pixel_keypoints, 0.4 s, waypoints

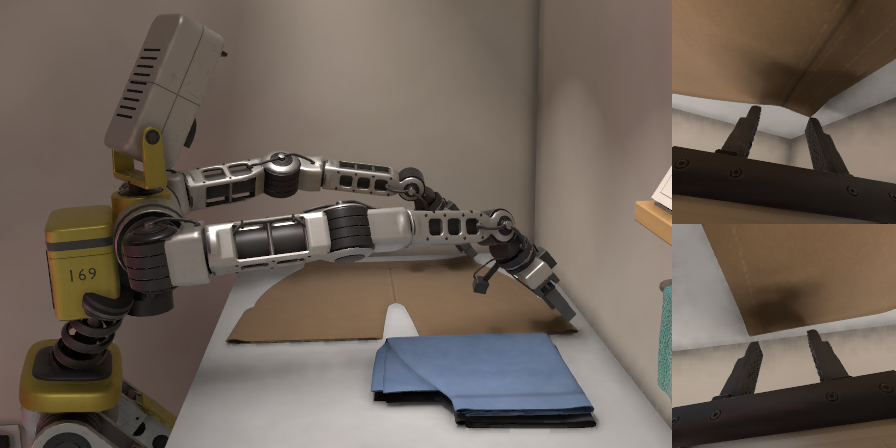R 408 151 1510, 65 70 30, -19 -23 95, 52. L 298 57 1901, 64 70 32, -23 -23 95, 52. Base. Camera 1350, -4 -97 -24

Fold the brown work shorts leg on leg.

R683566502 L599493502 B500500500
